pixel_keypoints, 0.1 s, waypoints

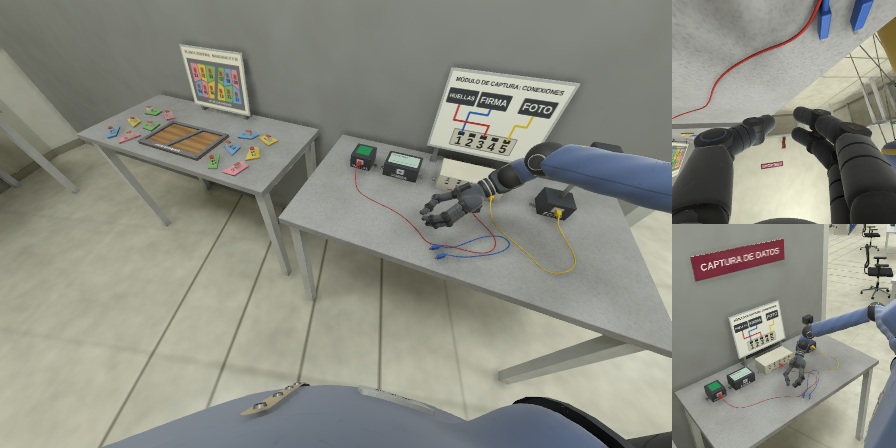R 317 -30 834, -81 43 39, -1 66 -76, 22, tips 0 -23 177, 15 21 178, -15 22 178. Base. Camera 741, -1 -64 -77

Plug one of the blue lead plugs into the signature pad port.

R630468510596496496603508483t500499500i500500500m500501501 B500500500
